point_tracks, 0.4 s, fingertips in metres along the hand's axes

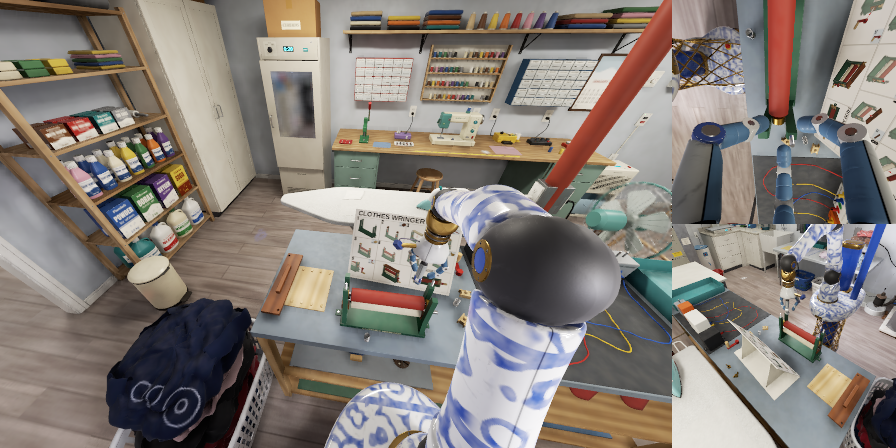R 254 150 668, -1 77 63, 59 -51 63, 36, tips 0 -27 144, 22 13 144, -22 13 144. Base. Camera 1625, 0 -78 -63
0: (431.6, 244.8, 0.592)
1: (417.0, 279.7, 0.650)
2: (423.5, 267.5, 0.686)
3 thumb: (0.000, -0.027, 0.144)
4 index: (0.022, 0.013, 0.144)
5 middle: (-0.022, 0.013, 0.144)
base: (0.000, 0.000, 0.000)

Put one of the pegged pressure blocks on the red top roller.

0: (470.6, 258.1, 0.603)
1: (449.4, 291.0, 0.662)
2: (461.1, 278.8, 0.696)
3 thumb: (0.000, -0.032, 0.146)
4 index: (0.028, 0.016, 0.147)
5 middle: (-0.028, 0.016, 0.147)
